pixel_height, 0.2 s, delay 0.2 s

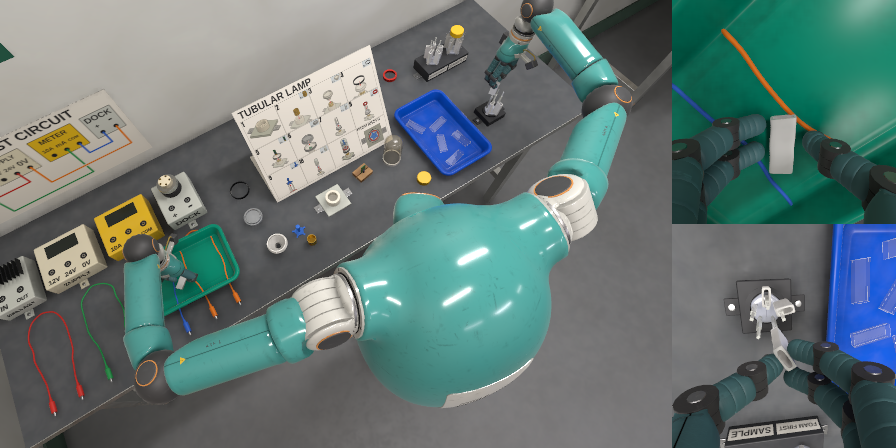R 430 933 843, -11 99 -5, -84 -12 -54, 1, tips 0 -9 145, 12 11 147, -12 7 146. L -478 1054 291, -1 100 1, 97 2 -23, 27, tips 0 23 145, 12 -21 147, -12 -22 147. Base. Camera 1074, -4 92 39, 100 5 0

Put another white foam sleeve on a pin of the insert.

R493082129500500500499t500501499i500498499m500500500 L181276019500500500501t500500500i500500500m500500500
